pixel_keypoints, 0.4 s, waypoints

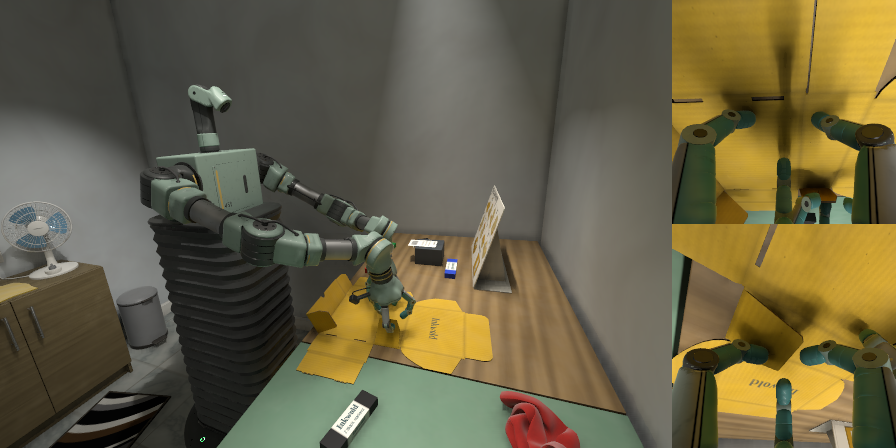R 165 275 884, 28 88 38, 33 -46 83, 38, tips 0 -27 134, 24 13 132, -23 13 133. L 147 256 1018, -2 99 10, 99 1 10, 70, tips 0 43 145, 38 -22 146, -37 -21 145. Base. Camera 561, -7 -96 -28

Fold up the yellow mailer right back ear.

R549602527557663522560638528t500500500i501500501m500500500 L544568512558622510527622509t500503502i520500502m500500500 B500500500
